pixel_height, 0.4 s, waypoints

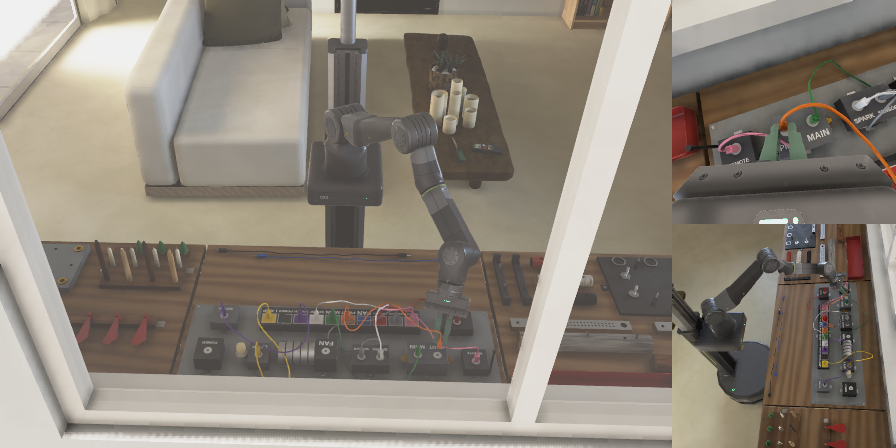R 278 1314 1158, -16 83 -54, -96 0 28, 11. Base. Camera 1422, 0 63 78, 100 0 0

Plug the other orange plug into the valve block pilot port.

R439339106500500500490 B500500500
